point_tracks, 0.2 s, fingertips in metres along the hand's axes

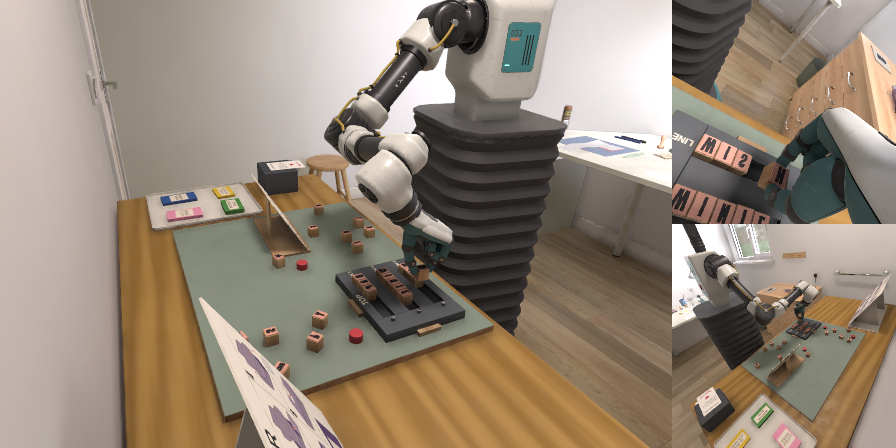R 169 83 849, -2 90 43, 96 -11 27, 9, tips 15 29 124, 16 62 125, 7 45 63, -10 42 56, -22 41 51. Base. Camera 534, 2 -90 -44
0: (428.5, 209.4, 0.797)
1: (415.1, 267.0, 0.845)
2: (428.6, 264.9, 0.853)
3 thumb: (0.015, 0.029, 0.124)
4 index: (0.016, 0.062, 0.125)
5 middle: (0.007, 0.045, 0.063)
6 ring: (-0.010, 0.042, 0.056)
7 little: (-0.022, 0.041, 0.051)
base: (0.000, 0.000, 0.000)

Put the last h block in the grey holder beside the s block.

0: (432.5, 210.3, 0.808)
1: (421.1, 266.8, 0.857)
2: (429.6, 264.8, 0.864)
3 thumb: (0.016, 0.043, 0.120)
4 index: (0.018, 0.048, 0.121)
6 ring: (-0.011, 0.043, 0.056)
7 little: (-0.021, 0.041, 0.051)
